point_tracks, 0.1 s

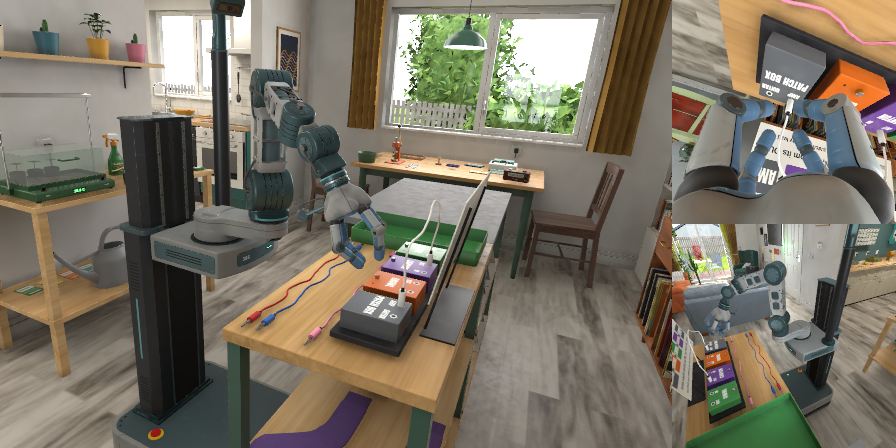R 70 67 933, 41 91 4, 74 -36 57, 42, tips 0 -31 157, 31 0 158, 0 31 157, -31 0 157. Base. Camera 517, 6 -95 -31
0: (344.5, 203.2, 0.928)
1: (357.2, 260.1, 0.915)
2: (377.4, 248.5, 0.951)
3: (0.000, -0.031, 0.157)
4: (0.031, 0.000, 0.158)
5: (0.000, 0.031, 0.157)
6: (-0.031, 0.000, 0.157)
base: (0.000, 0.000, 0.000)

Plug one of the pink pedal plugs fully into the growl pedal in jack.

0: (340.4, 201.4, 0.925)
1: (350.8, 259.0, 0.908)
2: (368.9, 249.4, 0.951)
5: (0.000, 0.031, 0.158)
